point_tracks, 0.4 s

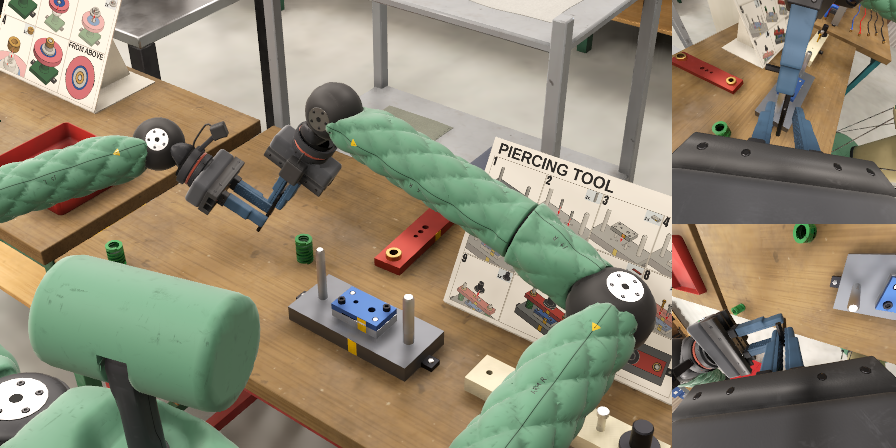R -94 -42 1639, -44 62 65, 79 61 -4, 5. L -121 -19 1661, 83 55 4, -34 56 -75, 26. Camera 1149, -4 -81 -59
0: (308.5, 149.2, 1.561)
1: (271.8, 193.1, 1.640)
2: (283.9, 202.4, 1.639)
10: (202.2, 172.2, 1.657)
11: (257.0, 219.4, 1.644)
12: (267.7, 204.2, 1.678)

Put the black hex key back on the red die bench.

0: (308.6, 149.4, 1.561)
1: (273.1, 194.3, 1.639)
2: (282.7, 201.6, 1.639)
10: (202.1, 172.2, 1.657)
11: (260.0, 215.1, 1.653)
12: (264.7, 208.5, 1.668)
